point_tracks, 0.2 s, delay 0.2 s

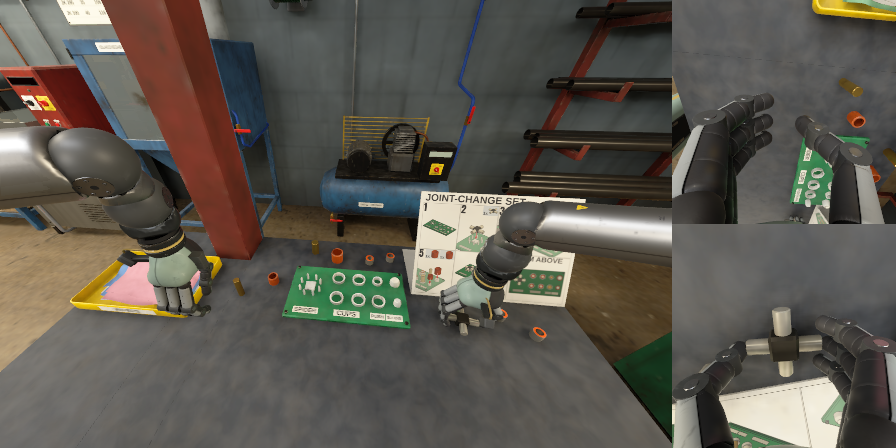R 326 240 574, 0 79 61, -96 -17 21, 74, tips 0 -47 145, 23 40 146, 0 45 147, -23 39 147. L -283 153 465, 0 79 61, 9 -61 79, 23, tips 0 21 145, 23 -19 146, 0 -19 146, -23 -19 146. Base. Head 6 37. Camera 559, 0 -79 -61
0: (481.0, 287.6, 0.501)
1: (482.6, 321.3, 0.564)
2: (442.7, 311.8, 0.584)
3: (0.000, -0.047, 0.145)
4: (0.023, 0.040, 0.146)
5: (0.000, 0.045, 0.147)
6: (-0.023, 0.039, 0.147)
10: (173.5, 256.0, 0.392)
11: (204.6, 288.0, 0.482)
12: (192.9, 305.8, 0.448)
13: (0.000, 0.021, 0.145)
14: (0.023, -0.019, 0.146)
15: (0.000, -0.019, 0.146)
16: (-0.023, -0.019, 0.146)
base: (0.000, 0.000, 0.000)
head: (0.098, 0.650)

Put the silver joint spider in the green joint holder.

0: (483.8, 277.6, 0.483)
1: (481.8, 312.8, 0.548)
2: (447.1, 304.8, 0.565)
3: (0.000, -0.044, 0.145)
4: (0.023, 0.040, 0.147)
5: (0.000, 0.039, 0.147)
10: (173.1, 256.1, 0.392)
11: (204.4, 288.0, 0.482)
12: (192.6, 306.0, 0.448)
14: (0.023, -0.018, 0.146)
